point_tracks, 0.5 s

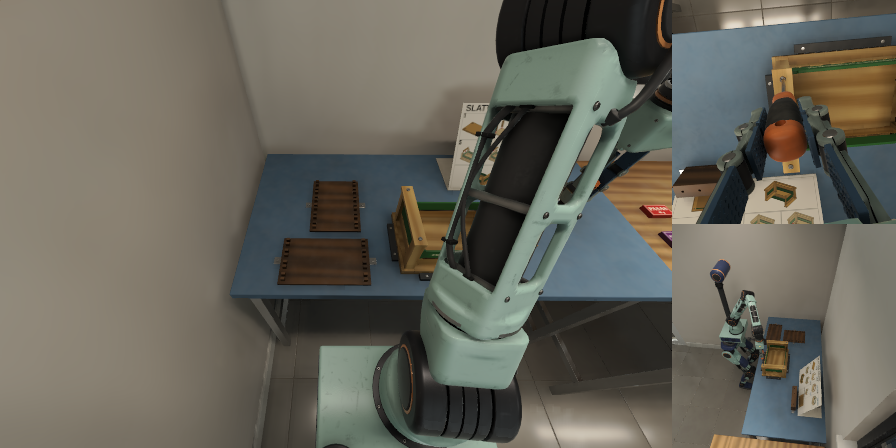R 496 -64 517, -1 61 79, -99 13 -11, 31. Base. Head 0 53. Camera 688, 0 -61 -79
0: (635.5, 140.2, 0.422)
1: (590.3, 190.0, 0.520)
2: (568.4, 192.8, 0.514)
base: (0.000, 0.000, 0.000)
head: (0.000, 0.918)

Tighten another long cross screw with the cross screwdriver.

0: (633.5, 140.9, 0.424)
1: (590.5, 195.9, 0.512)
2: (567.1, 187.3, 0.527)
head: (0.002, 0.918)
